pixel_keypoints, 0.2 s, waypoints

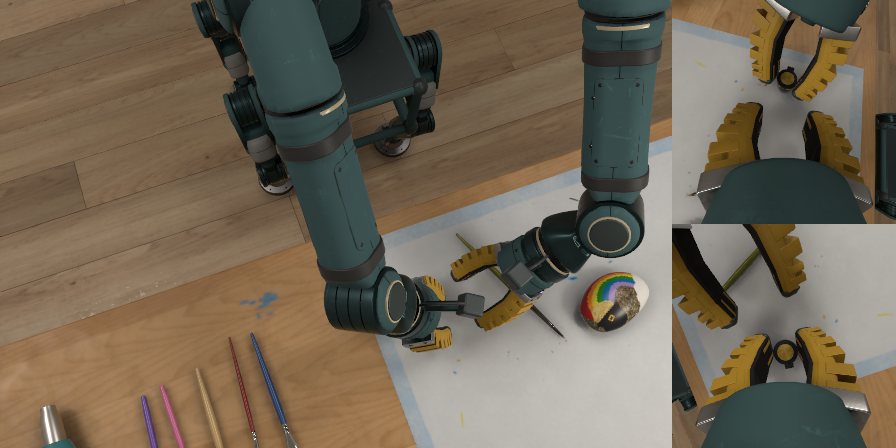R 126 119 881, 49 21 84, 11 95 -30, 28. L 179 90 879, -65 49 58, -42 -87 27, 46. Camera 911, 0 -31 -95

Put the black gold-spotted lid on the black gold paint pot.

R557621501592600504600674498 L715538500627572499649635501
